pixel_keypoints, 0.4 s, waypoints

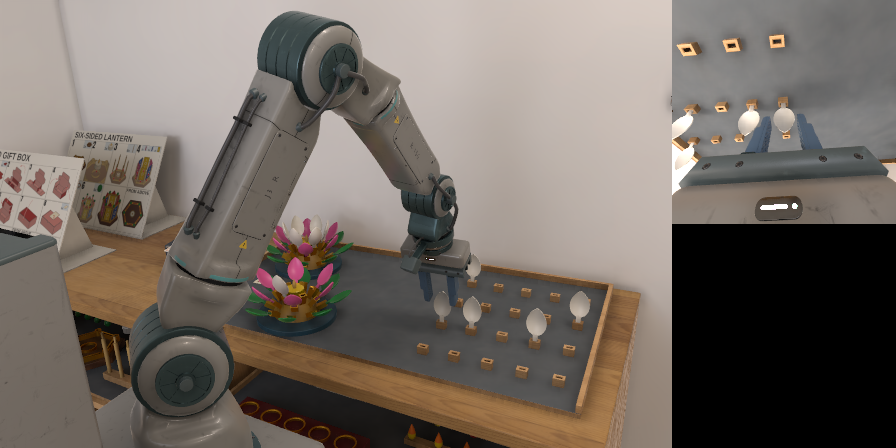R 191 130 1072, 19 80 57, -88 -12 47, 37. Base. Camera 568, -5 -94 -33

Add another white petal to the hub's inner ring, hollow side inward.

R599542518619623514590615514 B500500500
